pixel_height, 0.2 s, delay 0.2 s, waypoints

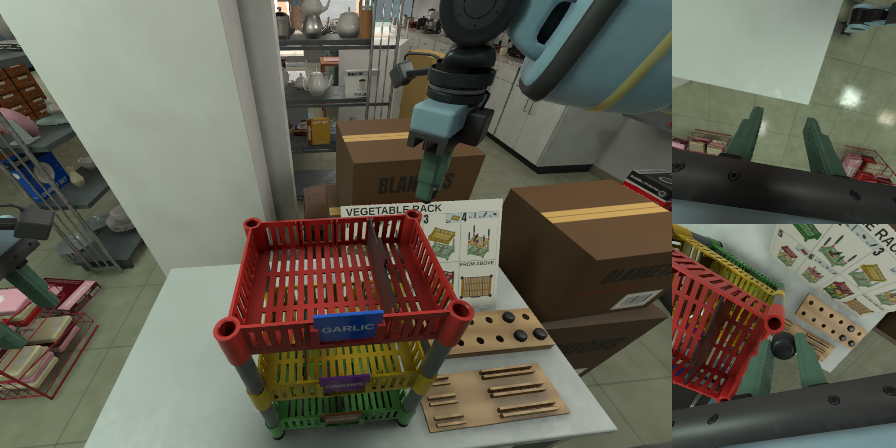R 137 209 335, -1 100 0, 64 1 77, 25. L -384 306 181, 0 100 -1, 9 -1 -100, 45. Base. Head -7 40. Camera 659, 0 64 77, 100 0 0

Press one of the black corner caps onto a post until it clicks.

R418193438500501500475 L028318354500500501500 B500500500
